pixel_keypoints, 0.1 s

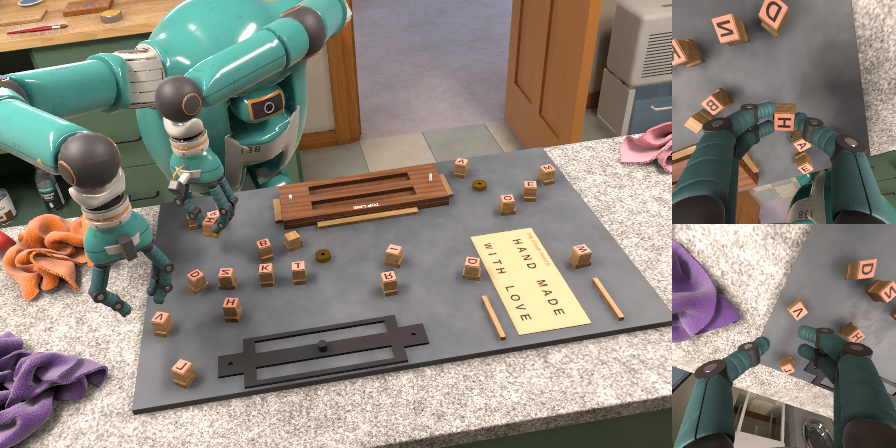R -286 108 961, 9 80 60, 79 -42 45, 31, tips 0 -25 146, 12 23 147, -12 23 147. L -221 -6 1160, 9 80 59, -95 -11 30, 17, tips 0 18 145, 12 -17 146, -12 -17 146. Base. Camera 1605, -9 -80 -60

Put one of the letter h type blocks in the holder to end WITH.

R281512500287623499322596501t500500500i500500500m500500500 L380380502388466502398469504t500490497i500508497m500508497 B500500500
